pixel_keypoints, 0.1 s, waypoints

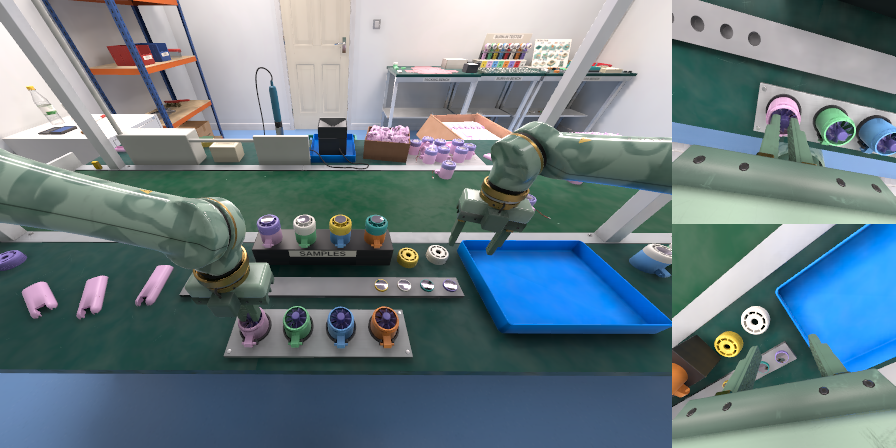R 299 44 493, 0 75 66, 94 23 -25, 66. L -158 163 409, 0 74 67, 100 0 -1, 12. Base. Head 0 42. Camera 458, 0 -74 -67

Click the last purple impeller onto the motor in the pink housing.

R659462504613521503655536502 L395580531420636524409636524 B500500500 E505500
